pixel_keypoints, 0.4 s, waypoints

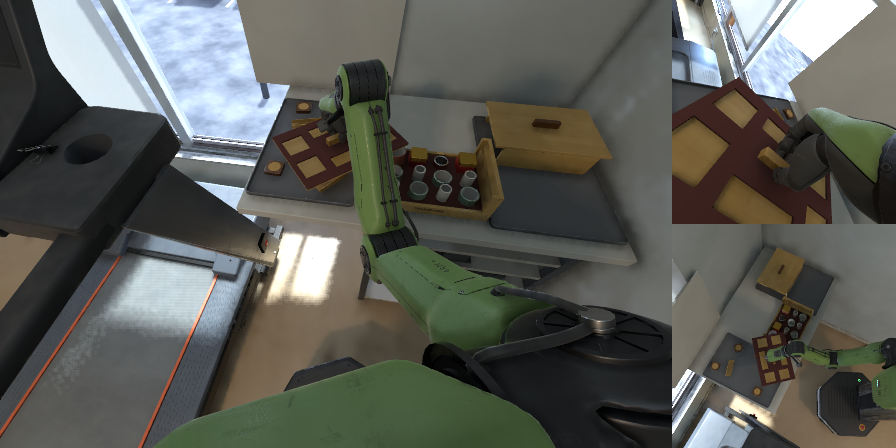R 8 -213 662, 17 41 90, -51 -74 43, 9, tips 15 35 124, 24 59 125, 6 59 125, -10 43 56. Base. Camera 600, 0 -54 -84

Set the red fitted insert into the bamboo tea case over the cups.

R572304489573370488572361483t502516495i498491497m499492497r500500500 B500500500
